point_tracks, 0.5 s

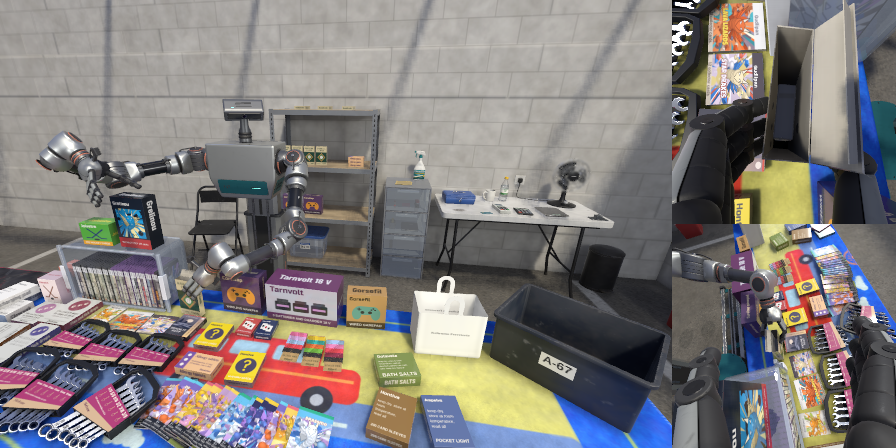R -759 -112 1106, 72 69 4, -34 40 -85, 126, tips 0 -75 145, 23 74 147, 0 74 147, -23 74 147. L -564 265 1266, -62 65 43, 28 -33 90, 23, tips 0 21 145, 23 -19 146, 0 -19 146, -23 -20 146. Base. Camera 1525, 1 -94 -35
0: (90.9, 166.7, 1.101)
1: (135.2, 184.4, 1.168)
2: (96.4, 197.8, 1.044)
3: (0.000, -0.075, 0.145)
4: (0.023, 0.074, 0.147)
5: (0.000, 0.074, 0.147)
6: (-0.023, 0.074, 0.147)
10: (206.9, 271.7, 1.214)
11: (197.1, 286.7, 1.285)
12: (189.8, 292.3, 1.246)
13: (0.000, 0.021, 0.145)
14: (0.023, -0.019, 0.146)
15: (0.000, -0.019, 0.146)
16: (-0.023, -0.020, 0.146)
base: (0.000, 0.000, 0.000)

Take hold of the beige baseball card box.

0: (91.0, 166.6, 1.101)
1: (135.3, 184.4, 1.168)
2: (96.5, 197.7, 1.044)
10: (204.3, 251.1, 1.186)
11: (191.4, 269.3, 1.243)
12: (187.1, 272.8, 1.217)
13: (0.000, 0.010, 0.141)
14: (0.023, -0.013, 0.144)
15: (0.000, -0.013, 0.144)
16: (-0.023, -0.013, 0.145)
